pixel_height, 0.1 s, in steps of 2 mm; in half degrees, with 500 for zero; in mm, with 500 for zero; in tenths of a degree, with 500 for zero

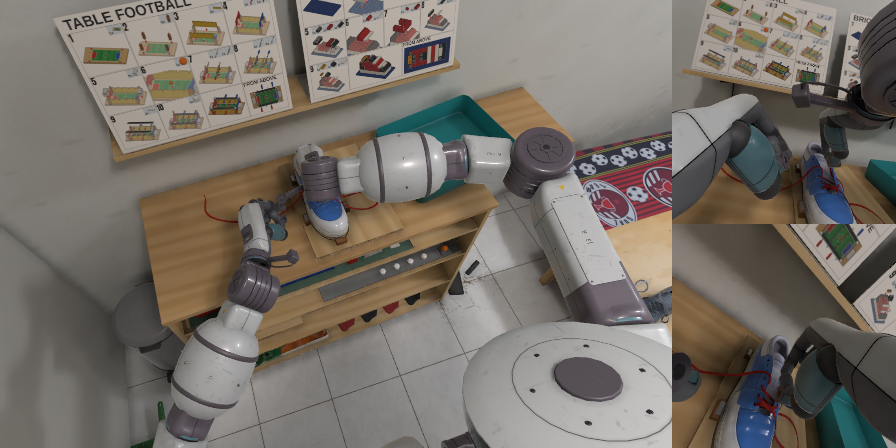R -54 891 720, 13 97 23, -27 -19 94, 0, tips 25 49 134, 28 65 136, 9 56 79. L -138 852 593, 38 58 72, 62 41 -67, 0, tips 29 -54 100, 26 -60 154, 8 -54 93. Base. Camera 1826, 0 84 54, 100 0 0

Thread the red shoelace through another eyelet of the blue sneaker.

R318174479494494514500t500505498i501495497m500500500 L279209487t499499500i500500500m500500500 B500500500
